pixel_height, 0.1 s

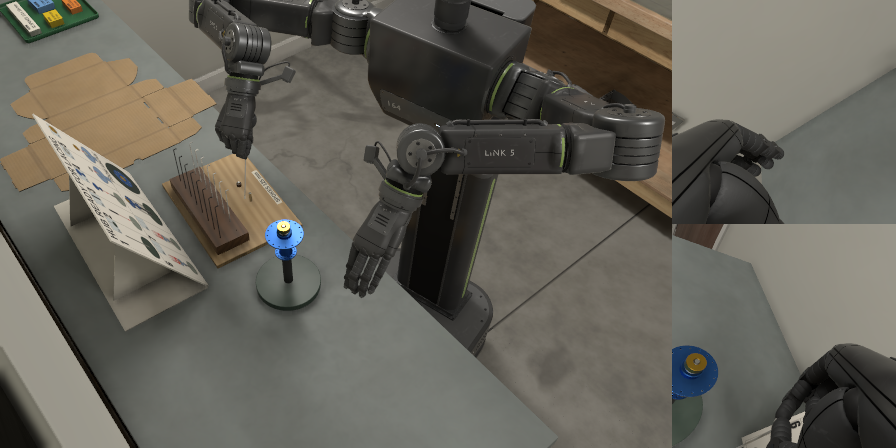R -166 850 903, 0 100 0, -24 0 -97, 0, tips 14 33 90, 16 43 92, 6 38 53, -9 36 47, -19 35 43. L 55 808 612, 0 100 0, 59 0 80, 81, tips 13 10 103, 18 -89 104, 3 -90 105, -11 -90 102, -24 -88 86. Base. Camera 1155, 0 76 65, 100 0 0

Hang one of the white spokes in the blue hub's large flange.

R254154313500524500500t502508495i502493495m500500500r500500501l500500500 L368263347500500500500 B500500500
